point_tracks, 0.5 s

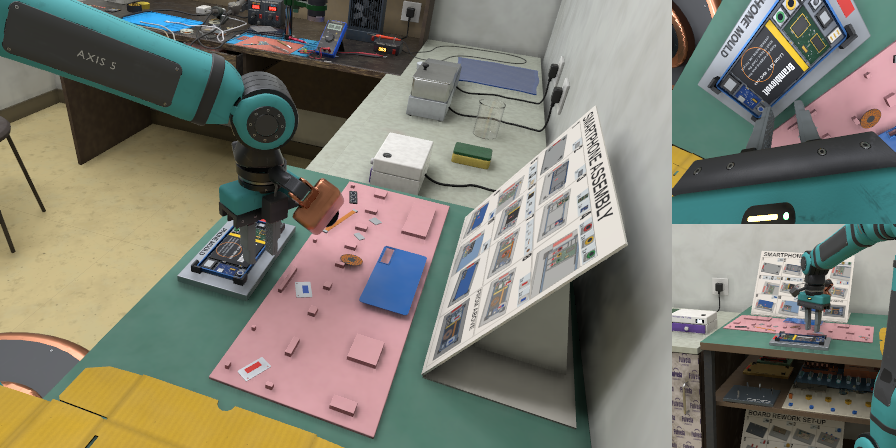R -116 40 782, -9 83 55, 75 -31 59, 30. Camera 523, 9 -83 -55
0: (260.2, 180.5, 0.717)
1: (245.8, 254.8, 0.768)
2: (272.8, 243.8, 0.797)

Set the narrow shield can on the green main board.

0: (299.9, 171.7, 0.749)
1: (296.4, 247.5, 0.794)
2: (295.3, 229.3, 0.835)
